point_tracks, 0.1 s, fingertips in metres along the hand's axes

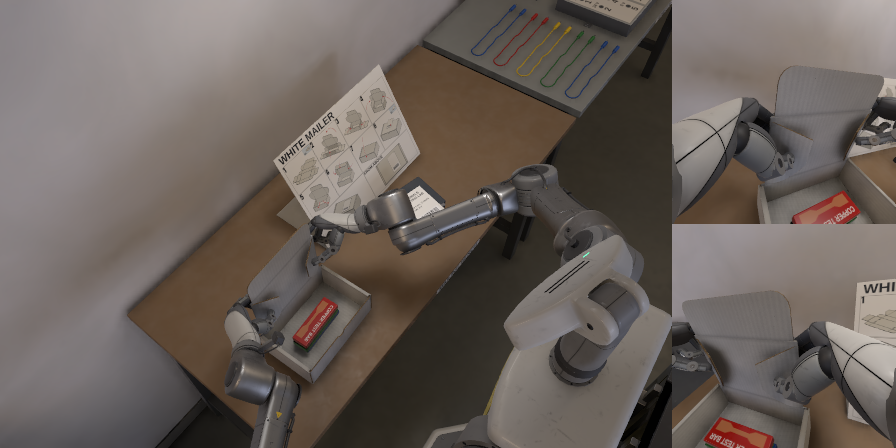R -58 79 1422, -46 83 32, -81 -53 23, 12, tips 17 40 131, 24 69 134, 7 67 133, -11 45 62. L -157 192 1355, 41 -13 90, 76 59 -27, 13, tips 17 -39 131, 24 -69 133, 6 -67 132, -11 -44 62. Base. Camera 1376, -7 -56 -82
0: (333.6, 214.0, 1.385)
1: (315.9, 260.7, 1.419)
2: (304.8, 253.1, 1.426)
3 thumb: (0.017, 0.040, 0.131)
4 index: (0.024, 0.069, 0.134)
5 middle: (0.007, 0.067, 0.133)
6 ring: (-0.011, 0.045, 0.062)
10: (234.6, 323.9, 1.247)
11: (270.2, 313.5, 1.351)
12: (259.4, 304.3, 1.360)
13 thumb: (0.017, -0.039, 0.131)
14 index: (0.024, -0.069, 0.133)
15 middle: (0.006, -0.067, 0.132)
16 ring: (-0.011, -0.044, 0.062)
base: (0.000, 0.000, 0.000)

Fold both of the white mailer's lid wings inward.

0: (332.6, 214.9, 1.388)
1: (313.5, 260.9, 1.420)
2: (304.1, 254.4, 1.427)
3 thumb: (0.014, 0.041, 0.131)
4 index: (0.025, 0.067, 0.134)
5 middle: (0.007, 0.066, 0.133)
6 ring: (-0.011, 0.046, 0.061)
10: (234.4, 323.7, 1.251)
11: (268.8, 311.0, 1.356)
12: (260.9, 304.6, 1.362)
13 thumb: (0.015, -0.044, 0.131)
14 index: (0.024, -0.065, 0.133)
15 middle: (0.006, -0.065, 0.132)
16 ring: (-0.011, -0.045, 0.061)
